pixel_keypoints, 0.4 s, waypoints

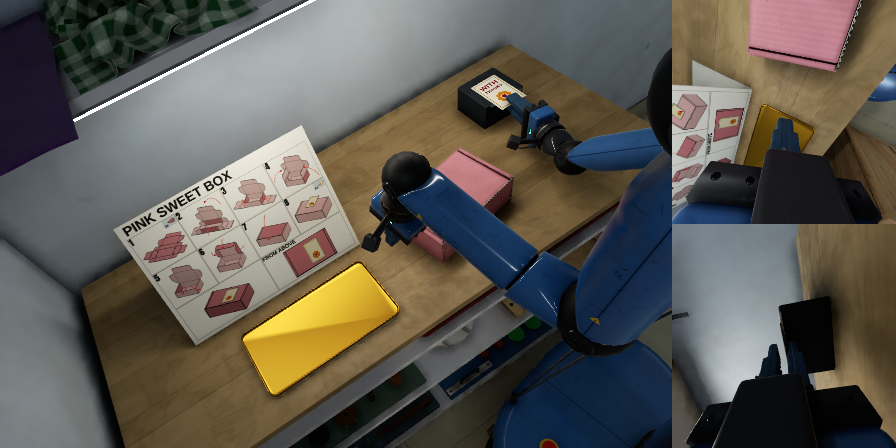R 431 -296 1207, -35 -69 63, 20 61 77, 14. L 111 25 953, 2 44 90, 68 65 -33, 0. Base. Camera 927, -19 -59 -78

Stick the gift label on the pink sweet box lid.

R705358500675312504674322495 L562475499561525498552512500 B499499500
